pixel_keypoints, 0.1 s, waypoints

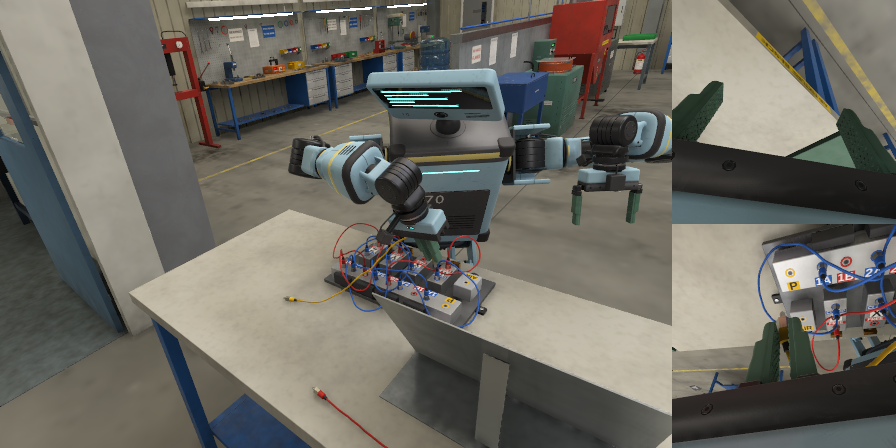R 214 69 867, 45 73 52, -69 -9 72, 11. L 647 -13 949, 8 96 27, 99 -4 -15, 110. Base. Camera 686, -10 -89 -45

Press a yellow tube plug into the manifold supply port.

R588527532610574547603569539 L769417499793489501735492500 B500500500
